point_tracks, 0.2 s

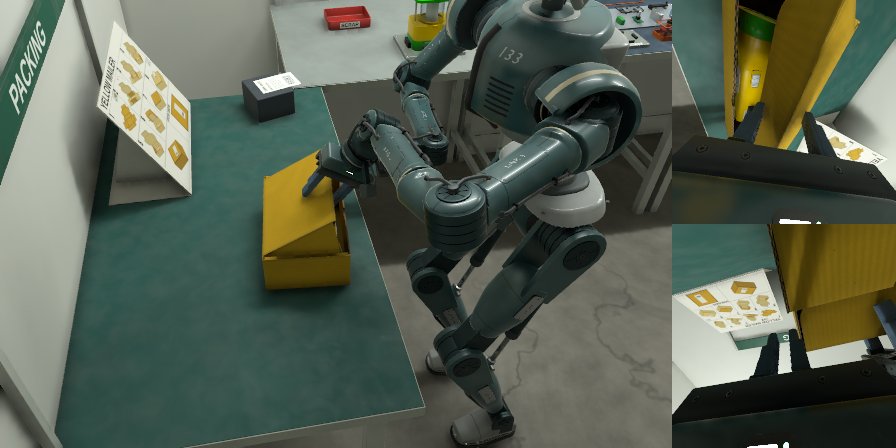R 16 -149 1376, -99 10 -7, 12 66 -74, 15. L -31 -59 1248, -53 54 65, -85 -29 -45, 53. Base. Camera 1737, -1 -74 -67
0: (394.9, 151.9, 1.385)
1: (341.2, 152.0, 1.389)
2: (343.2, 161.1, 1.363)
10: (352.1, 158.1, 1.169)
11: (304.0, 188.3, 1.231)
12: (334.9, 199.7, 1.264)
base: (0.000, 0.000, 0.000)

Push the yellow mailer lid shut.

0: (390.2, 138.0, 1.424)
1: (337.9, 136.6, 1.423)
2: (340.1, 146.9, 1.399)
10: (358.8, 167.1, 1.184)
11: (307.8, 193.6, 1.241)
12: (336.4, 206.5, 1.276)
